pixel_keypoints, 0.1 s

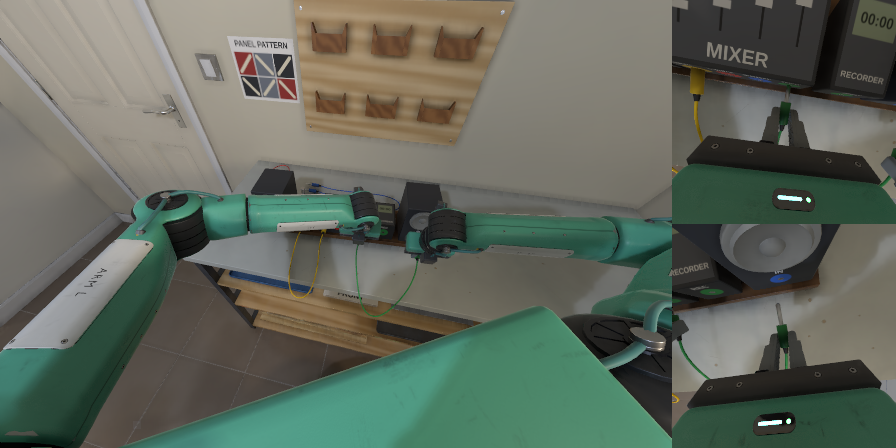R 241 90 662, 5 38 93, 99 12 -10, 13. L 74 47 721, 6 38 92, 99 12 -11, 14. Base. Camera 634, 0 -67 -75

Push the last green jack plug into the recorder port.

R594526500576543499584545501 L523498502525520503519519501 B500500500
